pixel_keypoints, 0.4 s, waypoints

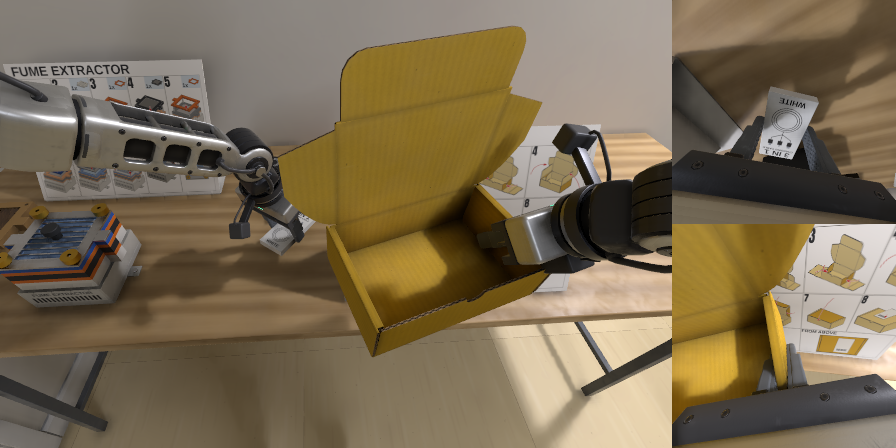R 211 19 429, -20 14 97, 94 -26 23, 9. L -99 9 631, 14 51 85, -83 -41 38, 54. Base. Head -2 47. Camera 532, 0 -68 -73

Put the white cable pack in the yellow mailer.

R737501500647523501663516499 L423447479431492481457514484 B500500500
